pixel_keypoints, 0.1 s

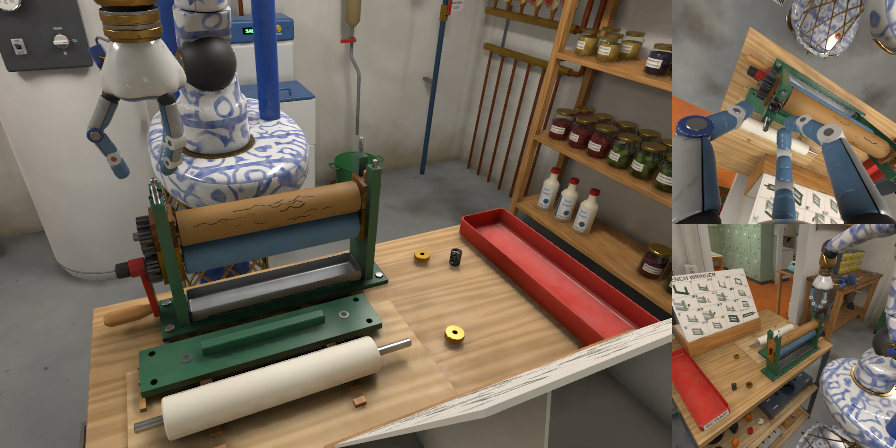R -222 -80 572, -2 84 55, 92 -20 33, 28, tips 0 -47 147, 8 5 147, -8 5 147. Base. Camera 519, 2 -84 -54

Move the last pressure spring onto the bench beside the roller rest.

R307271509308418509344410506t500500500i500500500m500499500 B500500500
